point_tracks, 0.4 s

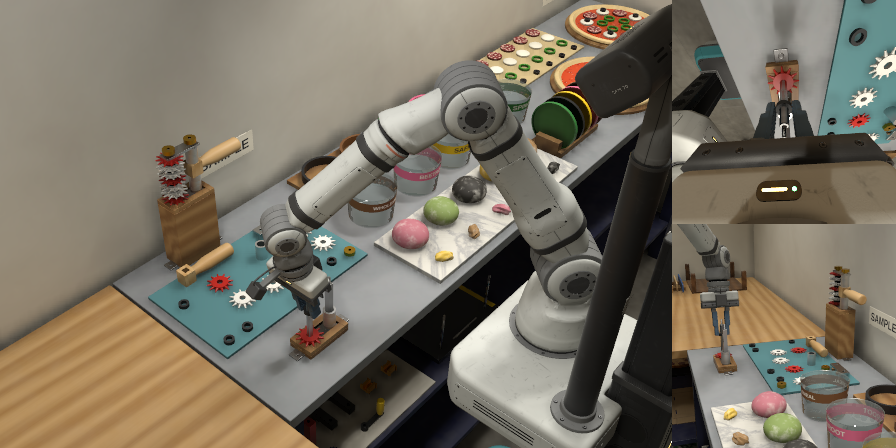R -51 155 1539, 16 65 74, -74 -42 53, 22. Base. Camera 1190, 0 -78 -63
0: (294.8, 267.1, 1.450)
1: (315.8, 311.6, 1.528)
2: (299.6, 301.0, 1.550)
base: (0.000, 0.000, 0.000)

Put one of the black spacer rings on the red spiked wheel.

0: (286.4, 291.4, 1.464)
1: (314.9, 325.3, 1.550)
2: (300.2, 315.5, 1.571)
